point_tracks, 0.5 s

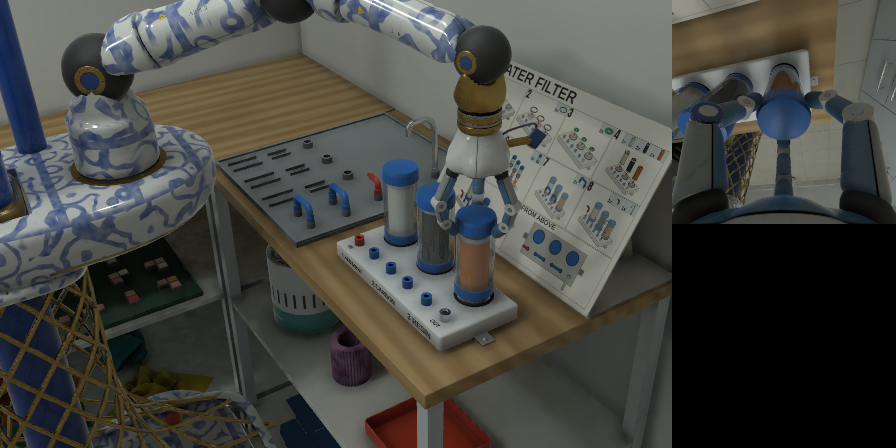R 202 -4 1172, 6 85 52, -20 52 -83, 53, tips 0 -35 146, 31 16 146, -29 16 146. Base. Camera 782, -6 -85 -52
0: (477.5, 145.6, 1.109)
1: (476.0, 207.5, 1.202)
2: (473.0, 233.7, 1.142)
3: (0.000, -0.035, 0.146)
4: (0.031, 0.016, 0.146)
5: (-0.029, 0.016, 0.146)
base: (0.000, 0.000, 0.000)

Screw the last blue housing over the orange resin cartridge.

0: (477.0, 147.5, 1.107)
1: (492.6, 218.0, 1.177)
2: (455.9, 226.4, 1.163)
3: (0.000, -0.019, 0.142)
4: (0.010, 0.009, 0.139)
5: (-0.012, 0.007, 0.140)
